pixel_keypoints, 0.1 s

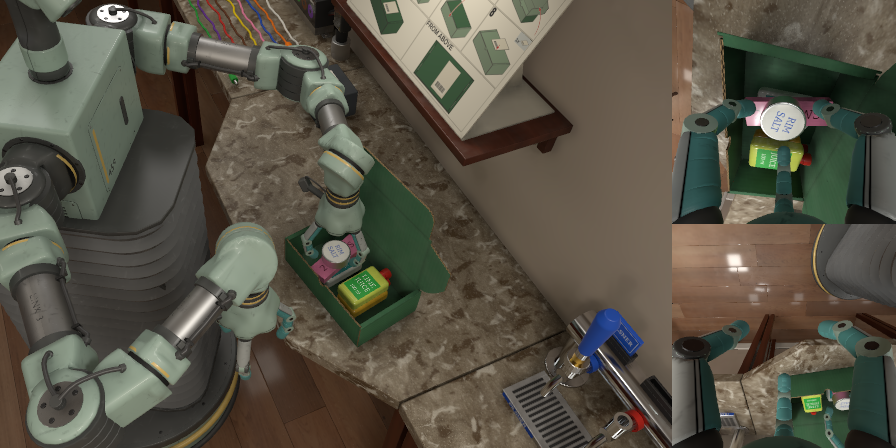R -137 193 1040, -7 63 77, 9 -76 64, 87, tips 0 -52 147, 45 26 147, -44 26 147. L 1 46 1255, -7 63 78, 20 -75 63, 73, tips 0 45 146, 38 -22 147, -38 -22 146. Base. Camera 1075, 7 -63 -77

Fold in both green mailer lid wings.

R413616500409722498421631501t500500500i500500500m500500500 L498435469504471472489528470t500500500i500500500m500500500 B500500500
